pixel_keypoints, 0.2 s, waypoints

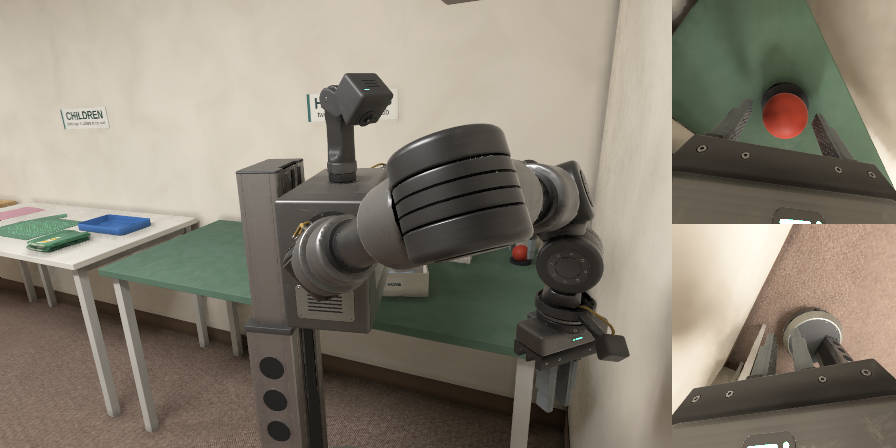R 302 240 580, 5 96 29, -94 14 -31, 20. L 658 97 1487, 5 96 28, 26 26 -93, 84. Base. Camera 594, -5 -96 -29

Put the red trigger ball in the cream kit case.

R724642500 L685492500693547500673533500
